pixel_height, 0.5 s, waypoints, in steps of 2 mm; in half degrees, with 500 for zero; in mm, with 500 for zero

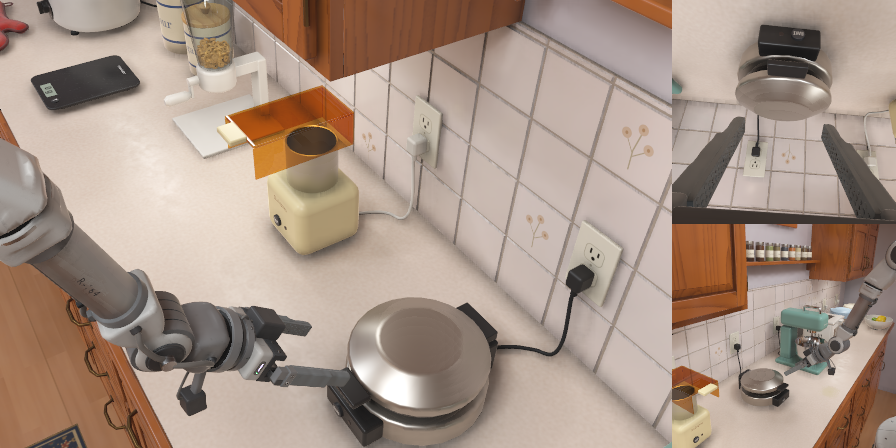R -19 710 561, 65 64 40, -53 0 85, 80. Camera 1811, 0 66 75, 100 0 0

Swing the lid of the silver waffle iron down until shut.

done
